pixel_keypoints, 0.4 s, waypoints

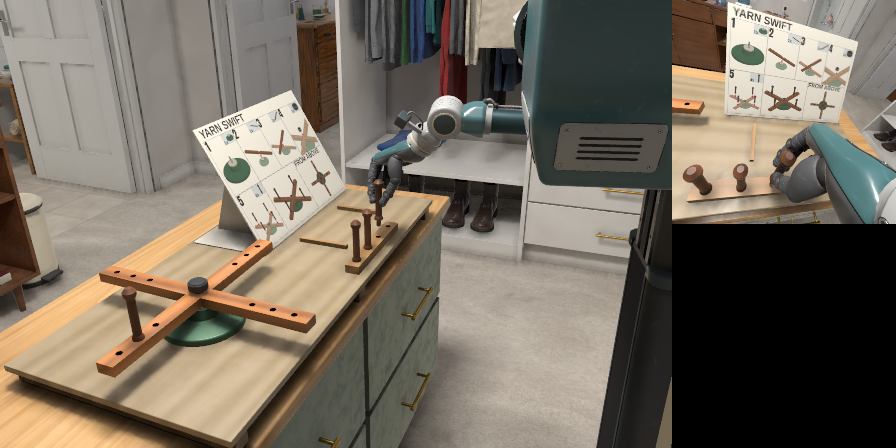R 91 -54 1276, -24 96 17, -64 -29 71, 6, tips 15 34 124, 24 54 125, 7 56 125, -10 40 58, -20 38 54. Base. Camera 619, -4 -91 -40

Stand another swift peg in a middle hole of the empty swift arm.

R531333476521419479514415475t502514496i498493498m499493497r500500499l501500500 B500500500
